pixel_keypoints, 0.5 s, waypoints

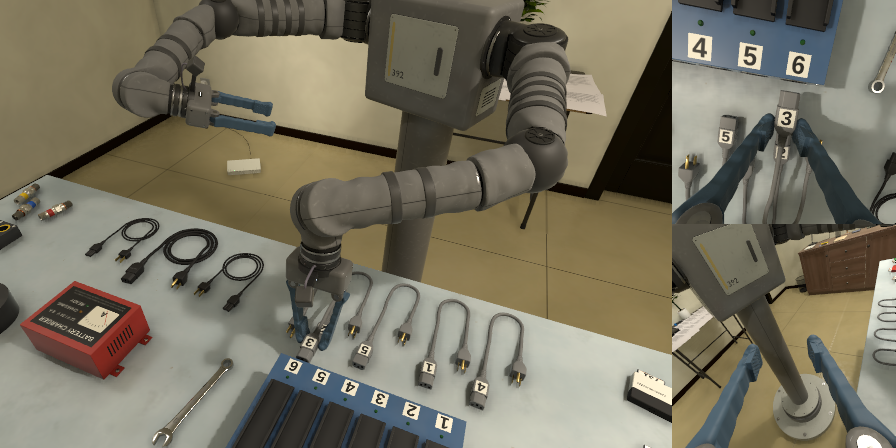R -152 -230 906, 92 10 37, 18 73 -66, 60. L -39 196 731, -8 88 48, -93 -24 28, 24. Camera 667, 3 -79 -61

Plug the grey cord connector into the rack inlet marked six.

R373324501428326500431357500 L481593514472672508483677517
